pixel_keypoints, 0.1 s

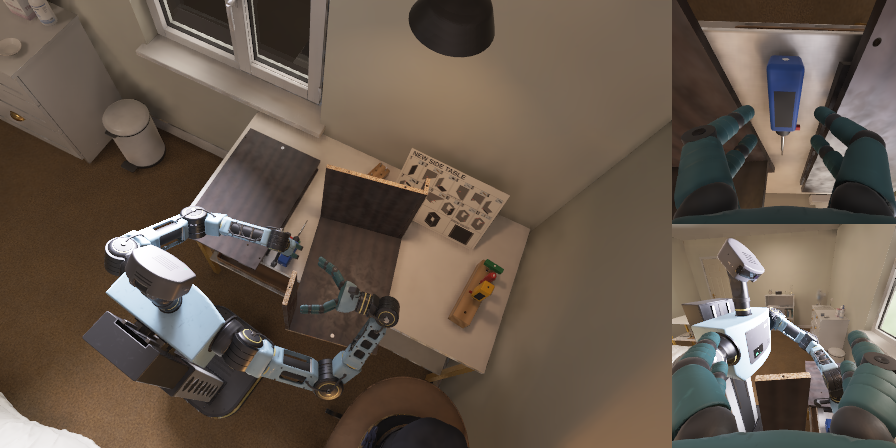R -66 171 1224, -94 -33 6, 32 -85 41, 112, tips 18 -73 127, 19 73 127, -19 73 127, -19 -73 127. L -189 94 1724, 5 16 99, -90 -42 11, 62, tips 18 39 131, 19 -39 131, -19 -39 131, -19 39 131. Base. Camera 2448, 8 -40 -91

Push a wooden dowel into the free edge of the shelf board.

R516611500t500499499i500500500m500500500r500500500 L446528497441525497462540497t500500500i500499500m500499500r500501499 B500500500
